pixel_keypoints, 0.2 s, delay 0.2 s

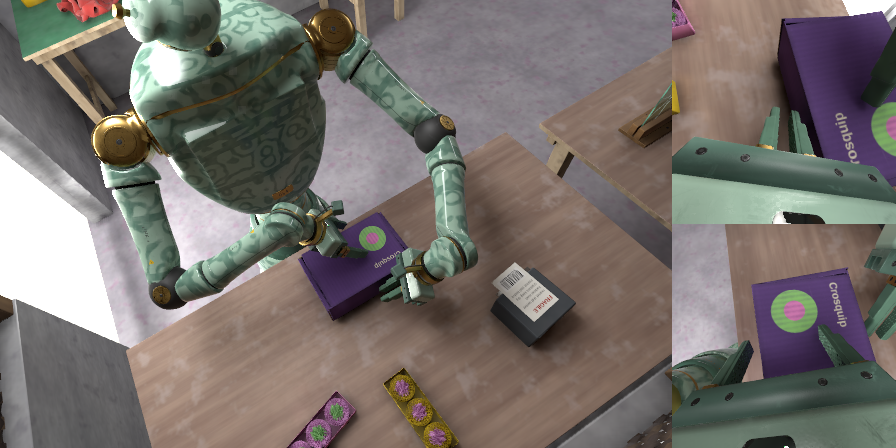R 37 36 973, 67 16 72, 48 65 -59, 92. L 116 159 928, -54 48 68, -10 -85 52, 14. Base. Camera 945, -14 -51 -85

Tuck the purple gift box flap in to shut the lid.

R481515514503501514527551511 L585570500 B500500500
